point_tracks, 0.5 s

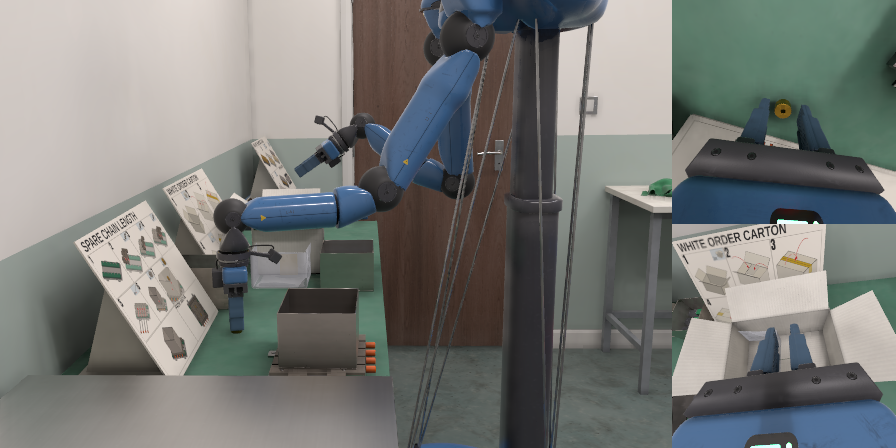R -104 -155 2050, -81 58 6, -7 -20 98, 19. L -210 204 1486, 2 98 19, 18 18 -97, 40. Base. Camera 512, -1 -98 -19
0: (332.8, 145.7, 2.043)
1: (299.5, 170.7, 2.031)
2: (299.2, 169.1, 2.069)
10: (233.0, 264.5, 1.463)
11: (236.1, 324.3, 1.457)
12: (234.9, 315.2, 1.515)
base: (0.000, 0.000, 0.000)

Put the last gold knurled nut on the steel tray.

0: (332.9, 145.6, 2.043)
1: (299.6, 170.7, 2.031)
2: (299.3, 169.0, 2.069)
10: (233.2, 265.4, 1.464)
11: (235.8, 322.1, 1.477)
12: (235.4, 319.0, 1.496)
